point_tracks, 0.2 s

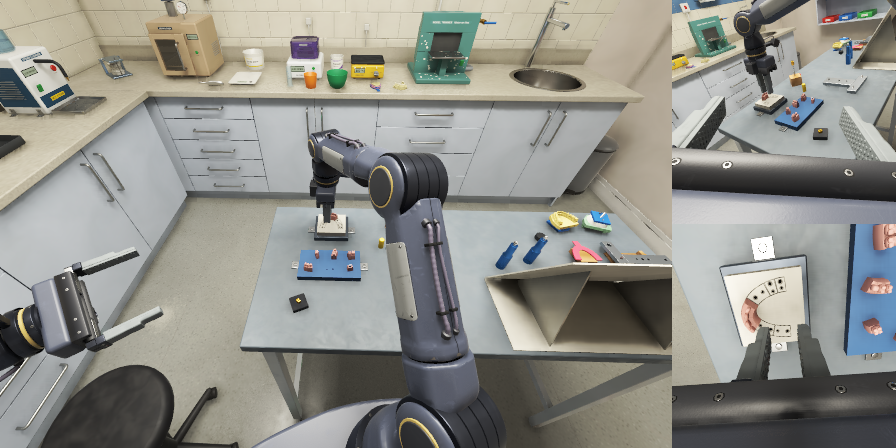R -25 -27 825, -1 71 70, -6 70 -71, 25. L -321 97 463, 79 -38 48, 57 75 -35, 110. Base. Camera 643, 0 -71 -70
0: (325.8, 180.2, 0.740)
1: (327.2, 208.5, 0.841)
2: (325.9, 218.9, 0.809)
10: (46.2, 321.6, 0.405)
11: (153.5, 315.8, 0.440)
12: (127.6, 250.9, 0.485)
base: (0.000, 0.000, 0.000)

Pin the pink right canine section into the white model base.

0: (317.6, 192.4, 0.702)
1: (320.4, 220.5, 0.802)
2: (318.0, 231.9, 0.771)
10: (46.2, 321.6, 0.405)
11: (153.5, 315.7, 0.441)
12: (127.5, 250.8, 0.485)
